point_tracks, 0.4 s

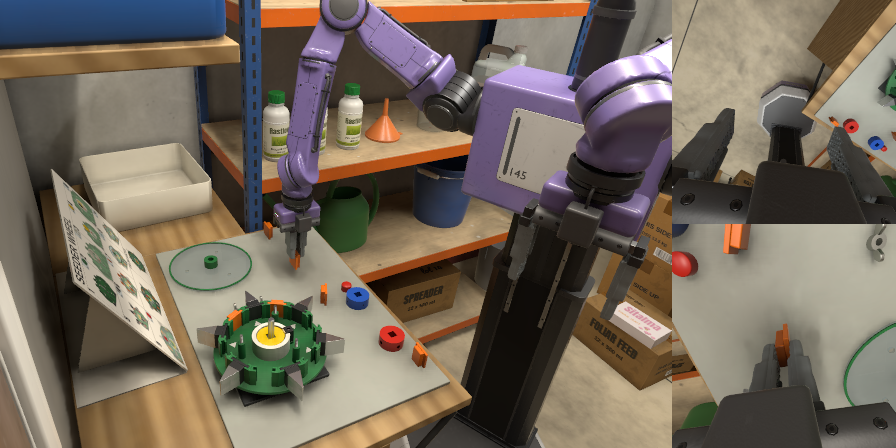R -95 63 1212, -7 85 51, -88 19 -43, 13. L 258 69 590, -7 85 52, -79 -36 49, 94. Base. Camera 770, 7 -85 -52
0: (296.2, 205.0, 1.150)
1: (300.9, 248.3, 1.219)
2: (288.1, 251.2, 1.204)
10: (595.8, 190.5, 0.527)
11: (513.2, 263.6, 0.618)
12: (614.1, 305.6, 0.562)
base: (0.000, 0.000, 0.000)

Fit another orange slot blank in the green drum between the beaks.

0: (306.4, 212.7, 1.023)
1: (308.4, 261.0, 1.090)
2: (299.8, 263.1, 1.081)
10: (596.4, 191.2, 0.527)
11: (513.5, 264.2, 0.617)
12: (614.5, 306.4, 0.561)
